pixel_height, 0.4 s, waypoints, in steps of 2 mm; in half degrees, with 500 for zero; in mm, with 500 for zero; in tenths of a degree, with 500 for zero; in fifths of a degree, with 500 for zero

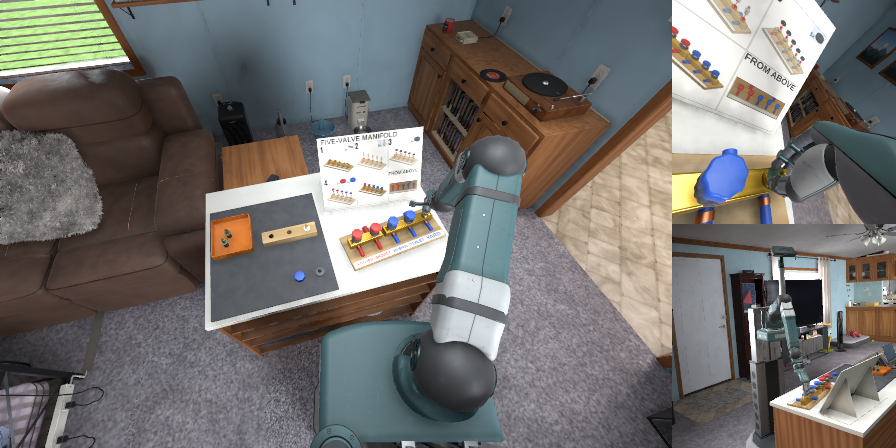R 353 853 634, 0 100 0, 32 0 95, 8, tips 16 35 124, 24 58 125, 6 59 126. Base. Head 0 56. Camera 1744, 0 83 56, 100 0 0

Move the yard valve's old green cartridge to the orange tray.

R426207454500500500492t500507497i500496499m500496497 B500500500 E499500
